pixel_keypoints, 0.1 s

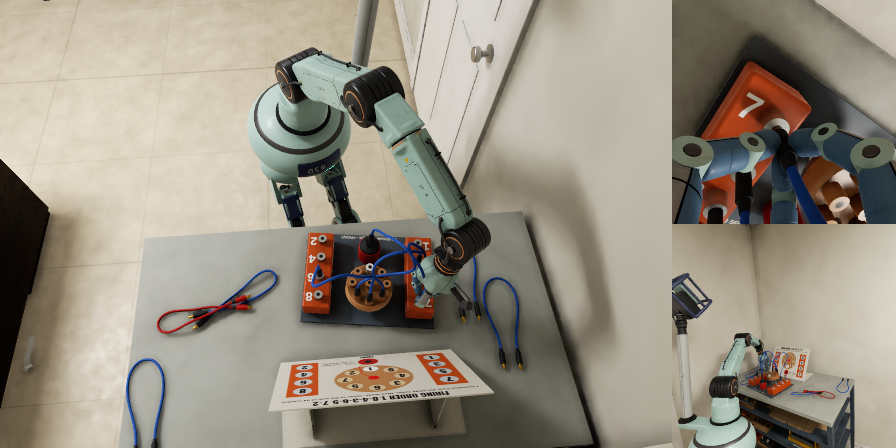R 207 171 1173, -20 55 81, -98 -7 -20, 7, tips 0 -12 143, 10 6 143, -9 5 143. Base. Camera 1213, 0 -49 -87

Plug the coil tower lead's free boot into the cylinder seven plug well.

R603571504595607506573605502t499530477i465479465m537481464 B500500500
